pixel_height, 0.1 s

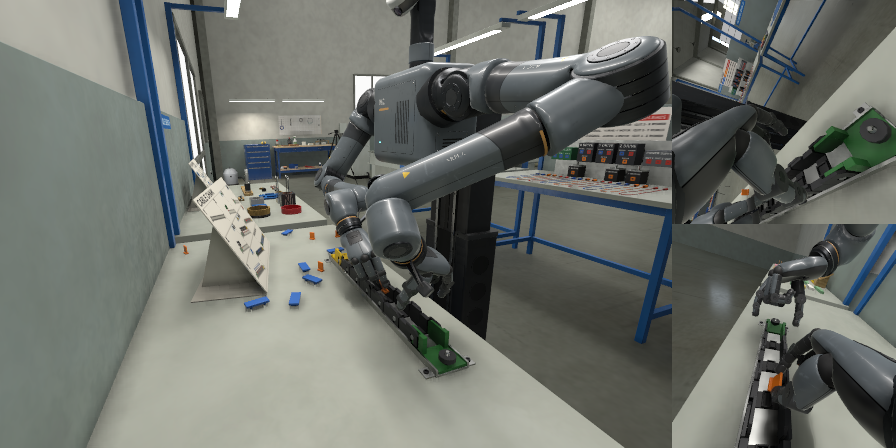R 94 345 718, 37 93 -7, 3 -9 -99, 7, tips 17 30 123, 25 63 125, 6 44 69, -13 41 60. L 160 318 590, -11 90 41, -88 10 -46, 54, tips 17 1 123, 28 -94 125, 6 -44 75, -13 -40 66. Base. Camera 410, -1 27 96, 100 3 0

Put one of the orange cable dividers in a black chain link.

R379283055499500500493t501504499i500496499m500500500r500500499 L420294093500500500501t500500500i499500500m500500500r500500500 B500500500
